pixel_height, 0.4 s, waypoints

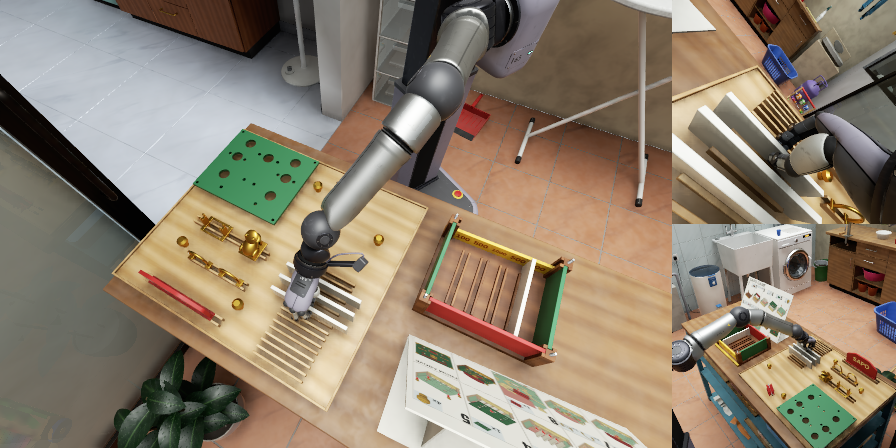R -76 699 185, 1 100 -1, -50 0 -87, 3, tips 13 31 104, 19 46 105, 6 46 105, -9 33 51. Base. Camera 748, -2 88 48, 100 3 0

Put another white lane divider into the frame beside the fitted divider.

R306299108501498500497t502516494i499492496m499492496r500501498 B500500500
